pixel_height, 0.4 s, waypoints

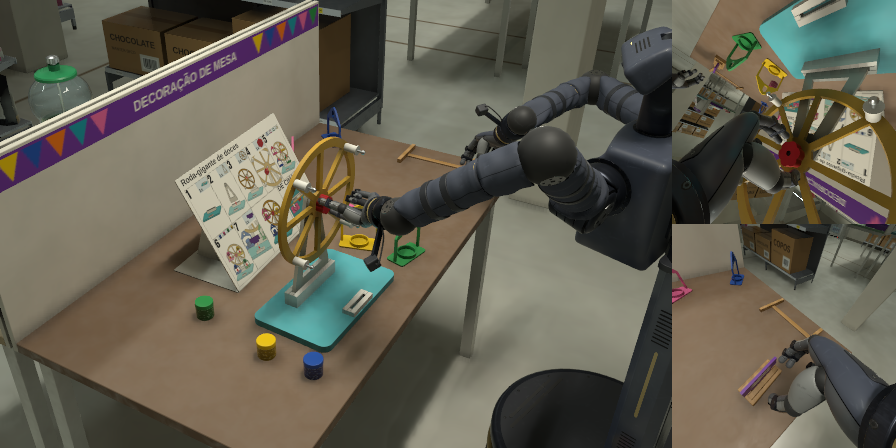R 371 932 1745, -45 89 -11, -3 11 99, 50, tips 15 14 124, 24 79 126, 6 79 125, -10 40 66, -21 39 60. L -9 790 1300, -86 -2 52, -38 -64 -66, 50, tips 15 -14 124, 24 -79 125, 7 -79 125, -10 -40 66, -21 -39 59. Base. Camera 1049, 0 54 84, 100 0 0

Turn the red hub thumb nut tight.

R467165117500500500501t499500500i500501500m500500500r500500500l500500499 L329205257583503450499t500500500i500500500r500500500l500500500 B500500500
